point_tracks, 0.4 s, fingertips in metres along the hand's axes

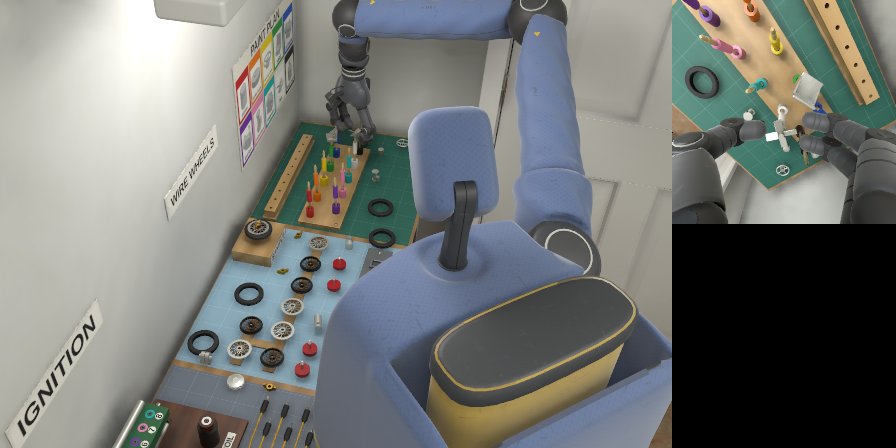R 43 -238 1990, 0 75 66, -58 -54 61, 40, tips 0 -33 159, 15 30 160, -15 31 160. Base. Camera 1249, 1 -75 -66
0: (352.0, 94.2, 1.911)
1: (357.9, 138.6, 1.972)
2: (344.5, 127.8, 2.009)
3 thumb: (0.000, -0.033, 0.159)
4 index: (0.015, 0.030, 0.160)
5 middle: (-0.015, 0.031, 0.160)
base: (0.000, 0.000, 0.000)

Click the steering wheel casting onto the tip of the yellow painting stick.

0: (352.5, 91.7, 1.907)
1: (358.4, 136.3, 1.968)
2: (344.9, 125.6, 2.005)
4 index: (0.015, 0.031, 0.160)
